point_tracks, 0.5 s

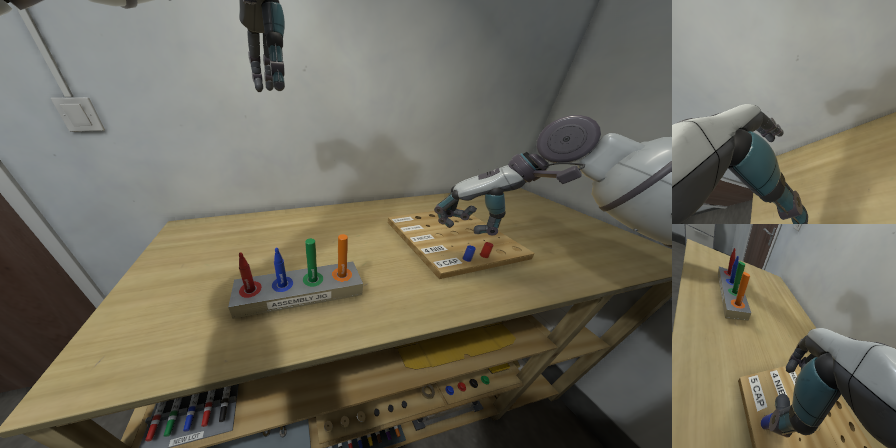R 321 14 568, -1 86 51, -87 -26 43, 26, tips 24 26 133, 25 90 135, 9 54 92. L -136 -298 469, 0 86 52, 41 47 -78, 119, tips 22 14 152, 30 -130 154, 6 -130 154. Base. Camera 1262, 0 -86 -52
0: (477.3, 183.7, 0.507)
1: (471.8, 231.1, 0.558)
2: (451.8, 226.3, 0.578)
3: (0.024, 0.026, 0.133)
4: (0.025, 0.090, 0.135)
5: (0.009, 0.054, 0.092)
10: (260.2, 2.1, 0.407)
11: (277.2, 79.5, 0.414)
12: (264.5, 81.3, 0.523)
13: (0.022, 0.014, 0.152)
14: (0.030, -0.130, 0.154)
15: (0.006, -0.130, 0.154)
base: (0.000, 0.000, 0.000)

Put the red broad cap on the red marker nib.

0: (506.9, 191.5, 0.543)
1: (499.6, 235.4, 0.594)
2: (479.8, 230.7, 0.614)
4: (0.025, 0.090, 0.136)
5: (0.009, 0.055, 0.092)
10: (260.3, 2.4, 0.407)
11: (277.3, 79.6, 0.415)
12: (264.6, 81.4, 0.523)
